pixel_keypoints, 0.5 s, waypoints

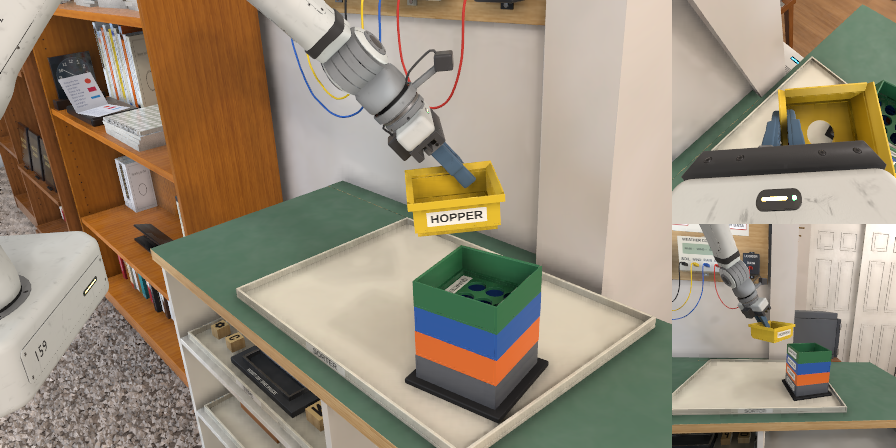R 183 -69 931, 70 66 26, -7 42 -90, 9. Camera 537, -9 -91 -41

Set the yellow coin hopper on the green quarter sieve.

R604323467658429423651436434
